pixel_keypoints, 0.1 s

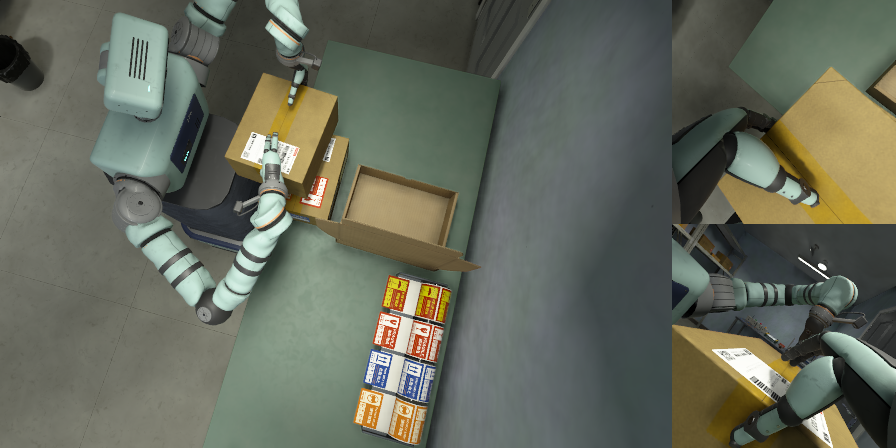R -164 -172 1009, -13 -42 90, 13 -91 -40, 81, tips 22 -16 101, 18 83 106, 3 87 105. L -103 -328 1038, -21 76 61, -24 57 -79, 81, tips 13 -1 106, 18 -98 100, 4 -100 102. Base. Camera 1270, -1 -20 -98

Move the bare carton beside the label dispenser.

R433415501432419500435366502t491513503i500500500m500500500 L465237500452317502463302495t500500499i500514506m500514504 B500496501
